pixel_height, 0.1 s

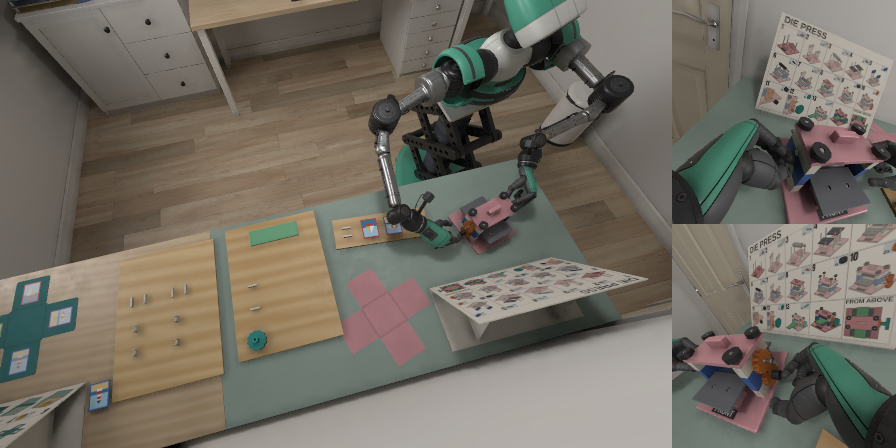R 357 981 442, 71 58 40, 49 0 -87, 19, tips 14 24 125, 14 71 125, 6 43 74, -10 40 66, -22 39 60. L 537 960 524, -69 58 -45, -55 -1 84, 0, tips 14 -40 124, 23 -48 125, 6 -48 125, -10 -41 61, -21 -41 55. Base. Camera 1021, -3 90 43, 100 4 0

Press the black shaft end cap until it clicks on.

R458226040501495499498t500500500i503495501m500500499r500500500l500500500 L499203061500503501500t500497499i501499500m500502500r500500500l501500499 B500500500
